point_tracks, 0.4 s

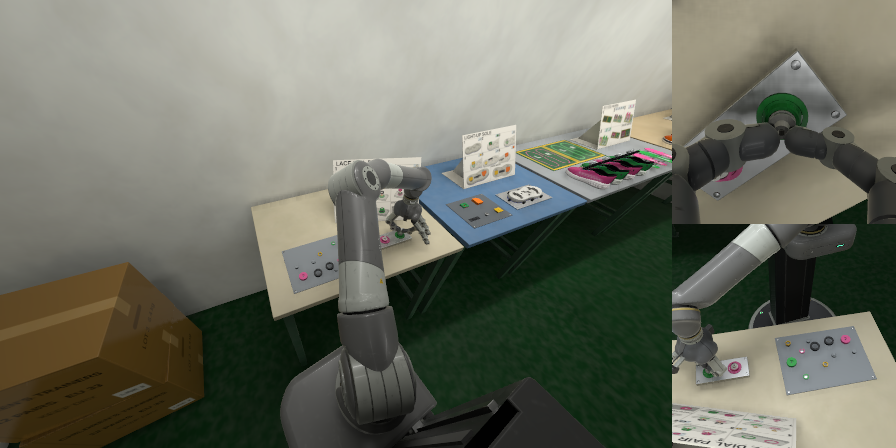R 297 33 1022, 0 72 70, 93 25 -26, 3, tips 0 -16 158, 30 115 165, 0 11 160, -30 114 165. Camera 777, 0 -72 -70
0: (406.0, 210.3, 0.938)
1: (397.7, 229.6, 1.025)
2: (402.7, 230.9, 1.019)
3: (0.000, -0.016, 0.158)
4: (0.030, 0.115, 0.165)
5: (0.000, 0.011, 0.160)
6: (-0.030, 0.114, 0.165)

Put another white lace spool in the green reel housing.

0: (405.6, 211.8, 0.943)
1: (397.7, 230.9, 1.029)
2: (402.1, 232.1, 1.024)
3: (0.000, -0.015, 0.158)
5: (0.000, 0.009, 0.159)
